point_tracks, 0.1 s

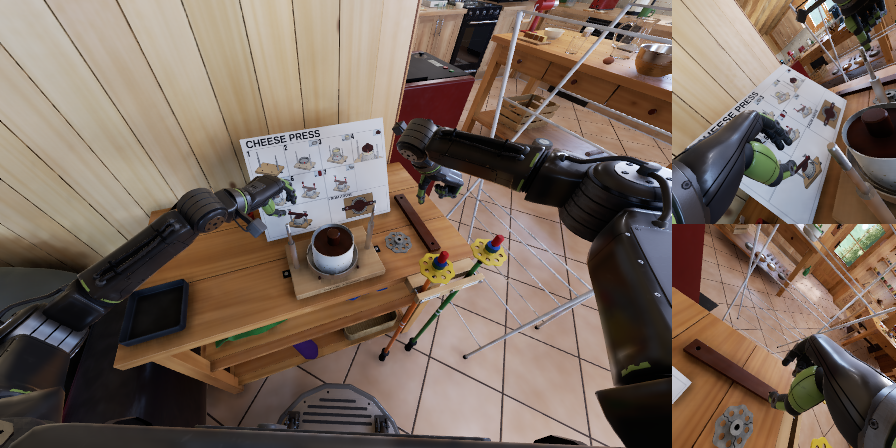R 260 -73 651, 2 66 75, 95 -25 19, 29, tips 15 16 124, 15 77 125, 7 44 74, -10 40 66, -22 39 59. L -129 -48 627, 25 31 92, -47 87 -16, 23, tips 15 -28 124, 24 -65 125, 6 -66 125, -10 -40 66, -21 -39 60. Base. Head 2 49. Camera 603, 0 -66 -75
0: (445.6, 157.8, 0.561)
1: (423.2, 198.1, 0.646)
2: (439.1, 194.0, 0.656)
3: (0.015, 0.016, 0.124)
4: (0.015, 0.077, 0.125)
5: (0.007, 0.044, 0.074)
6: (-0.010, 0.040, 0.066)
7: (-0.022, 0.039, 0.059)
10: (260.6, 183.2, 0.517)
11: (281.2, 211.6, 0.623)
12: (289.5, 197.6, 0.630)
13: (0.015, -0.028, 0.124)
14: (0.024, -0.065, 0.125)
15: (0.006, -0.066, 0.125)
16: (-0.010, -0.040, 0.066)
17: (-0.021, -0.039, 0.060)
base: (0.000, 0.000, 0.000)
head: (0.034, 0.852)

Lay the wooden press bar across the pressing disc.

0: (445.7, 157.9, 0.562)
1: (423.2, 198.2, 0.647)
2: (439.2, 194.1, 0.657)
3: (0.015, 0.015, 0.124)
6: (-0.010, 0.040, 0.065)
7: (-0.021, 0.039, 0.059)
10: (261.0, 183.1, 0.518)
11: (281.5, 211.5, 0.624)
12: (289.7, 197.5, 0.631)
base: (-0.001, 0.007, -0.033)
head: (0.031, 0.851)
